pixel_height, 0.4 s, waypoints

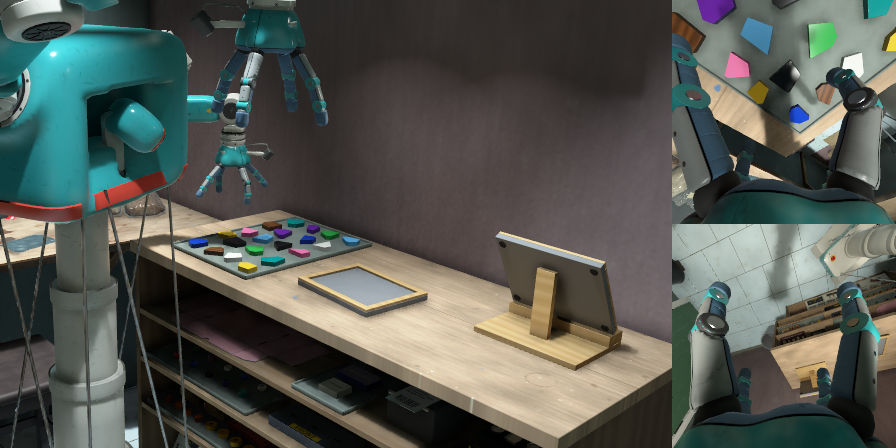R -78 172 1081, 0 100 0, 36 0 93, 126, tips 0 -73 123, 72 0 123, 0 72 123, -72 0 123. L -231 539 2055, 1 100 1, 64 1 -77, 110, tips 0 62 123, 96 0 108, 0 -62 124, -96 0 108. Base. Camera 676, 1 28 96, 100 -5 0

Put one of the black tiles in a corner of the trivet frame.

R268109505 L234224059499500500475t500490500i500500500m500518500r500500500 B501500500
